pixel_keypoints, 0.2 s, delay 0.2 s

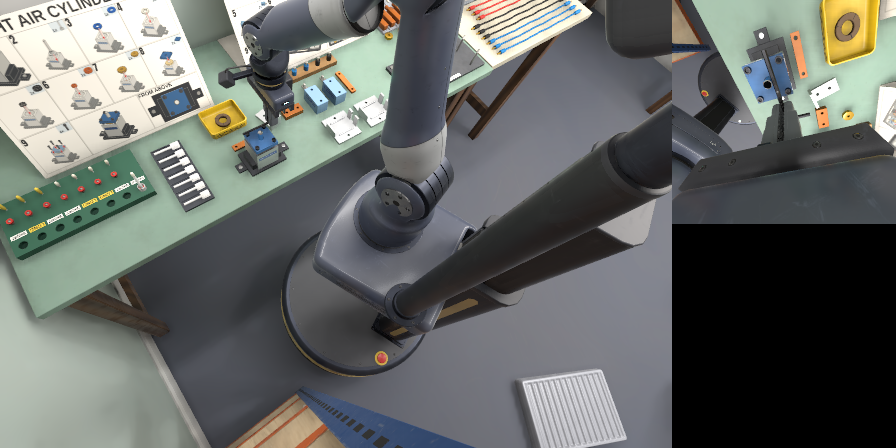R -147 -242 835, -13 39 91, -58 -78 24, 5. Base. Camera 1608, 13 -39 -91

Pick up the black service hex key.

R434295529439359524431342526 B500500500
